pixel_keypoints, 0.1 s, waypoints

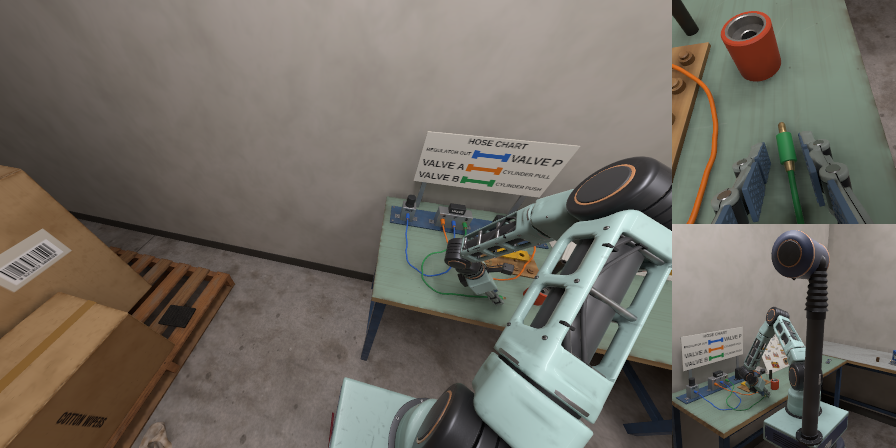R 530 235 748, 69 55 48, -6 70 -71, 33. Base. Head 14 45. Camera 717, 0 -71 -70

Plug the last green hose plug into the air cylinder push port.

R643581502655600486658609518 B500500500 E500500
